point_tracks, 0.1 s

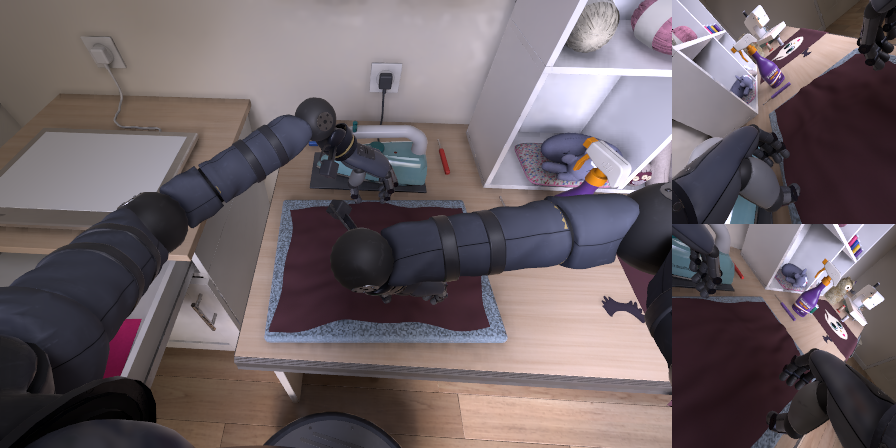R 118 115 558, 0 61 79, 90 -34 26, 46, tips 15 15 125, 21 76 125, 4 76 125, -12 77 122, -28 78 109. L 77 -59 704, 4 61 79, -100 6 0, 38, tips 15 -20 125, 21 -73 125, 4 -73 125, -13 -74 121, -28 -76 109. Base. Head 15 52. Camera 1335, 0 -61 -79
0: (416.1, 251.5, 0.463)
1: (386.1, 296.2, 0.549)
2: (418.3, 281.4, 0.566)
3: (0.015, 0.015, 0.125)
4: (0.021, 0.076, 0.125)
5: (0.004, 0.076, 0.125)
6: (-0.012, 0.077, 0.122)
7: (-0.028, 0.078, 0.109)
10: (372.6, 153.9, 0.610)
11: (356.5, 197.3, 0.705)
12: (382.9, 195.7, 0.704)
13: (0.015, -0.020, 0.125)
14: (0.021, -0.073, 0.125)
15: (0.004, -0.073, 0.125)
16: (-0.013, -0.074, 0.121)
17: (-0.028, -0.076, 0.109)
base: (0.000, 0.000, 0.000)
head: (0.260, 0.909)

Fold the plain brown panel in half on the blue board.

0: (401.7, 259.5, 0.477)
1: (375.8, 299.8, 0.566)
2: (405.3, 289.3, 0.578)
3: (0.015, 0.020, 0.125)
4: (0.021, 0.072, 0.125)
5: (0.004, 0.072, 0.125)
6: (-0.012, 0.073, 0.122)
7: (-0.028, 0.075, 0.109)
10: (378.4, 158.8, 0.622)
11: (361.4, 199.7, 0.718)
12: (386.4, 200.4, 0.716)
13: (0.015, -0.022, 0.125)
16: (-0.013, -0.073, 0.121)
17: (-0.027, -0.075, 0.109)
